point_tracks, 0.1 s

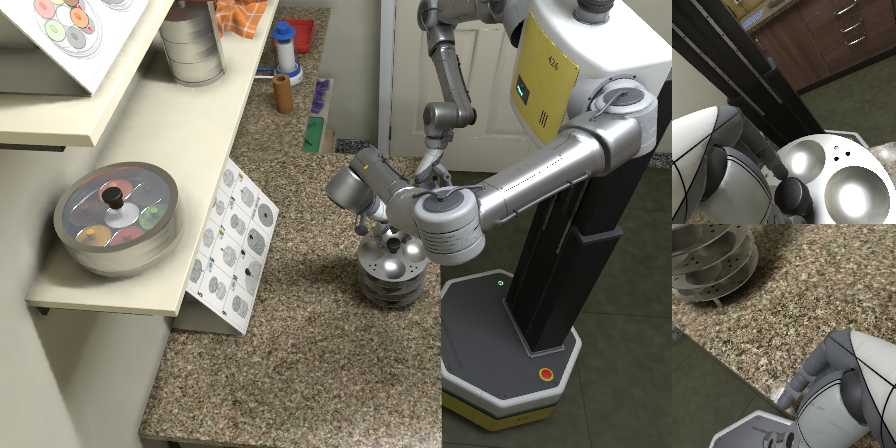R 307 -74 1649, 56 79 25, -83 51 23, 13, tips 15 30 134, 16 72 136, 7 47 80, -11 44 71. L 140 43 1396, 4 64 77, -96 24 -15, 24, tips 14 -23 134, 16 -79 135, 7 -47 77, -11 -44 70. Base. Camera 2141, -4 -64 -77
0: (420.7, 162.8, 1.619)
1: (447.7, 194.0, 1.645)
2: (437.5, 200.1, 1.653)
3: (0.015, 0.030, 0.134)
4: (0.016, 0.072, 0.136)
5: (0.007, 0.047, 0.080)
6: (-0.011, 0.044, 0.071)
10: (394.9, 207.8, 1.304)
11: (384.3, 242.9, 1.393)
12: (401.3, 238.6, 1.399)
13: (0.014, -0.023, 0.134)
14: (0.016, -0.079, 0.135)
15: (0.007, -0.047, 0.077)
16: (-0.011, -0.044, 0.070)
base: (0.000, 0.000, 0.000)

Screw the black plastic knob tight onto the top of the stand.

0: (420.8, 162.9, 1.618)
1: (447.7, 194.2, 1.645)
2: (437.6, 200.2, 1.653)
4: (0.016, 0.071, 0.136)
6: (-0.011, 0.044, 0.072)
10: (395.0, 208.2, 1.303)
11: (386.5, 246.0, 1.386)
12: (399.0, 236.0, 1.404)
13: (0.014, -0.024, 0.134)
15: (0.007, -0.047, 0.079)
16: (-0.011, -0.043, 0.071)
